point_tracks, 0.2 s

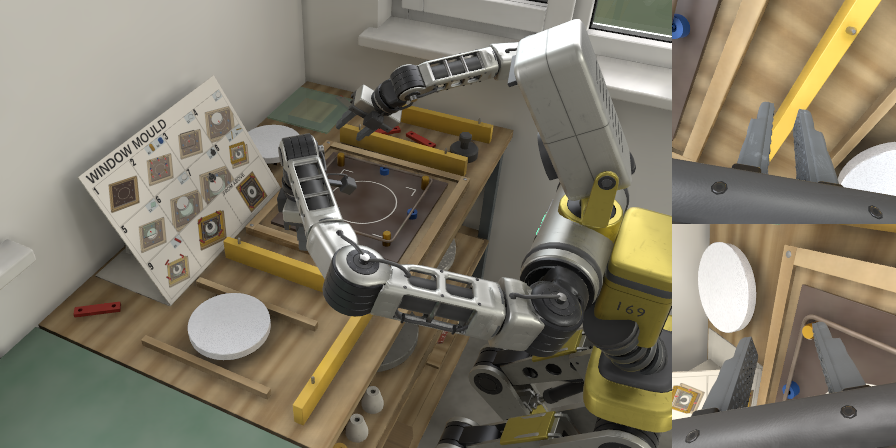R 35 -220 1622, -56 37 75, 82 41 40, 48. L -58 30 1352, 3 73 68, -20 67 -72, 18. Base. Camera 1773, -2 -77 -64
0: (381.2, 102.5, 1.533)
1: (338.1, 121.4, 1.609)
2: (361.6, 135.0, 1.636)
10: (301.2, 191.1, 1.271)
11: (302.7, 245.3, 1.338)
12: (307.2, 231.7, 1.366)
base: (0.000, 0.000, 0.000)

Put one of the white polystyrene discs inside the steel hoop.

0: (364.6, 98.8, 1.563)
1: (319.8, 116.4, 1.630)
2: (341.3, 133.3, 1.657)
10: (301.2, 191.3, 1.271)
11: (302.8, 245.4, 1.339)
12: (307.3, 231.8, 1.367)
